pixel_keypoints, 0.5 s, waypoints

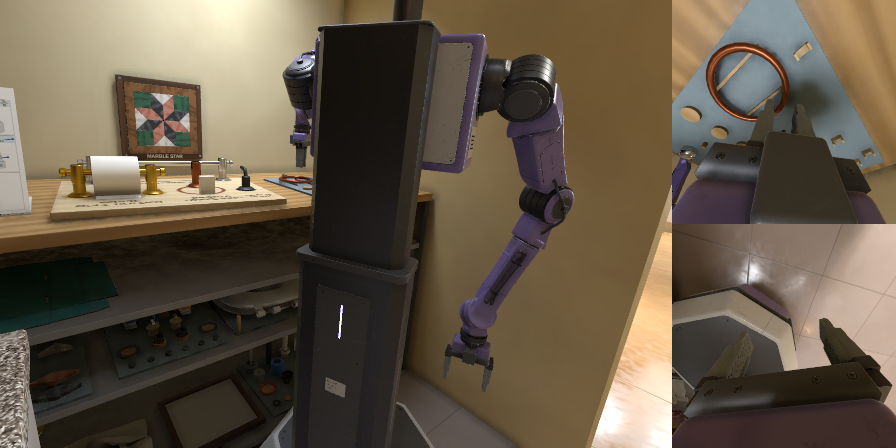R 366 440 994, -7 96 27, 90 18 -40, 94. L -143 -245 1428, -7 96 27, 18 -25 95, 28. Base. Camera 1082, 7 -96 -27

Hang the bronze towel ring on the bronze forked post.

L465381510465425510462427510 B500500500
